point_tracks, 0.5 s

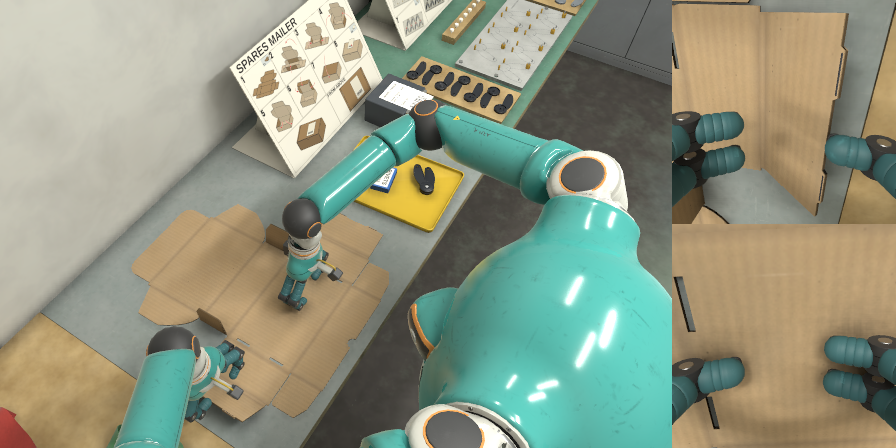R -60 136 1258, 0 62 79, -51 67 -53, 46, tips 0 -32 129, 12 31 131, -12 31 131. L -207 292 1077, 11 46 88, -52 78 -35, 47, tips 0 33 128, 12 -31 131, -12 -31 131. Base. Camera 1881, -1 -61 -79
0: (303.9, 255.1, 1.164)
1: (314.5, 277.0, 1.276)
2: (297.3, 300.2, 1.241)
3: (0.000, -0.032, 0.129)
4: (0.012, 0.031, 0.131)
5: (-0.012, 0.031, 0.131)
10: (197.4, 370.3, 0.972)
11: (207.4, 403.7, 1.066)
12: (229.3, 370.8, 1.089)
13: (0.000, 0.033, 0.128)
14: (0.012, -0.031, 0.131)
15: (-0.012, -0.031, 0.131)
base: (0.000, 0.000, 0.000)

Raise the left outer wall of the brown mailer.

0: (304.1, 256.9, 1.170)
1: (315.2, 278.2, 1.282)
2: (297.5, 302.3, 1.246)
3: (0.000, -0.032, 0.131)
4: (0.012, 0.033, 0.132)
5: (-0.012, 0.034, 0.133)
10: (193.1, 393.1, 0.996)
11: (204.6, 422.0, 1.092)
12: (224.2, 392.3, 1.112)
13: (0.000, 0.027, 0.129)
14: (0.012, -0.031, 0.130)
15: (-0.012, -0.031, 0.130)
